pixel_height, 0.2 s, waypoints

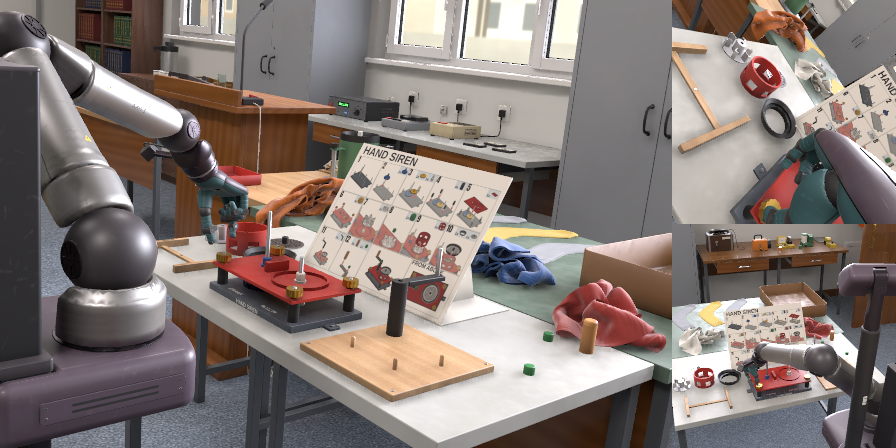R -189 397 1522, 15 99 -8, 51 -1 86, 31, tips 15 15 124, 15 78 126, 6 44 74, -10 41 66, -21 39 59. Base. Camera 489, 2 23 97, 100 -8 0

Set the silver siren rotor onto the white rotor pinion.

R221234090499500500499t500500500i500500500m500500500l500500500 B521543500
